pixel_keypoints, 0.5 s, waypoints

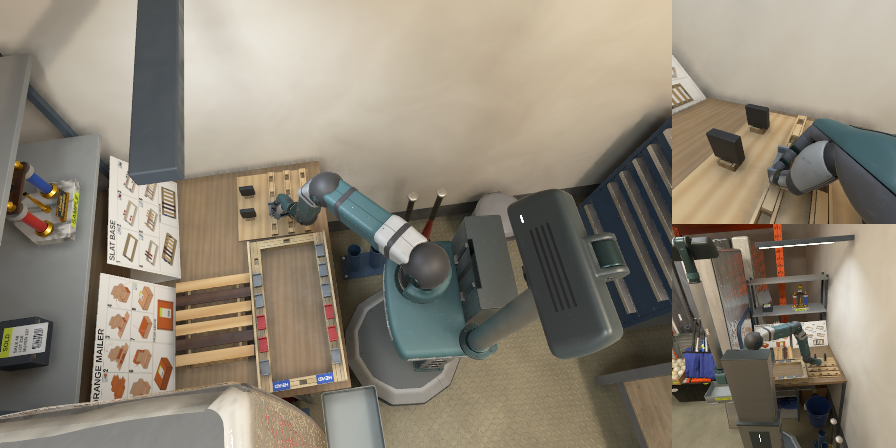R -245 -47 1769, -57 43 70, -11 -89 45, 0, tips 15 38 124, 17 54 126, 6 43 66. Base. Camera 1640, -3 -40 -91

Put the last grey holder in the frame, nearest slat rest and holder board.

R447468475432496472432489474t500505499i500495499m500500501 B500500500
